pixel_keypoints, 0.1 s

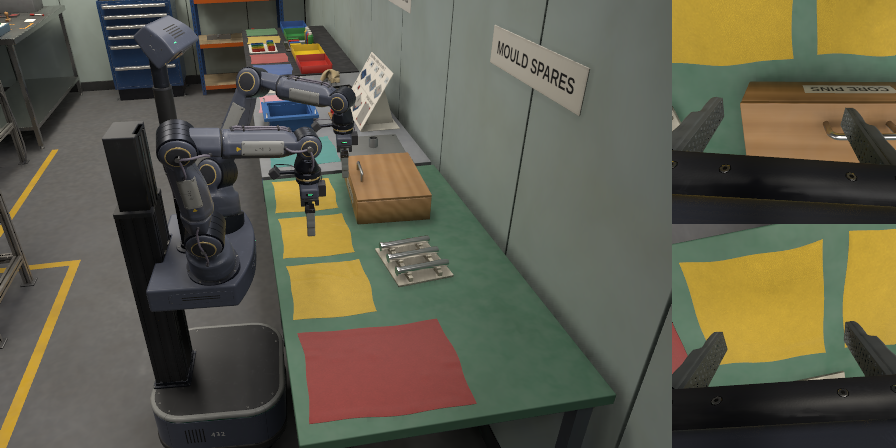R -71 -10 1498, 2 86 51, -10 -51 86, 110. L 28 -191 1808, 4 85 53, -3 -53 85, 110. Base. Camera 948, -2 -86 -51

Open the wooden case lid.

R471434500475511500472476500 L504360504508397501506422511 B500500500
